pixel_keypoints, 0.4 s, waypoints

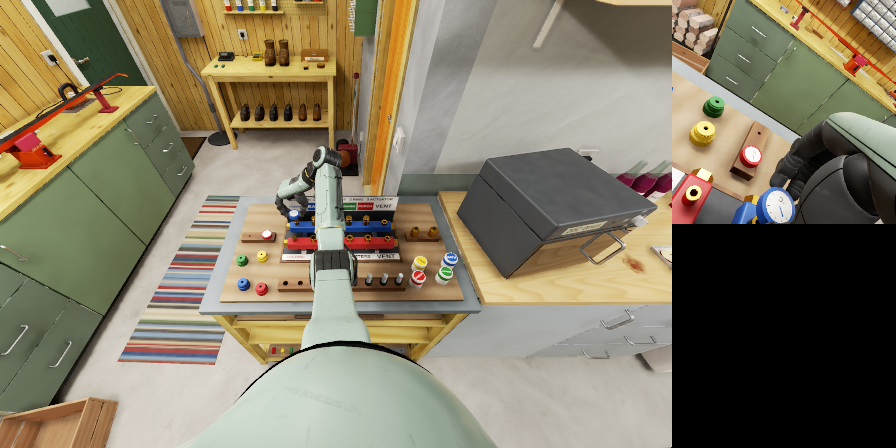R -157 -44 907, -3 65 76, -99 -13 7, 33, tips 20 28 149, 31 79 150, 8 79 150, -14 51 67. Base. Head 7 49. Camera 1680, 0 -66 -75

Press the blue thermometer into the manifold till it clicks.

R454444502463482502453481501t501513498i499493499m500494498r500500500 B500500500 E500500
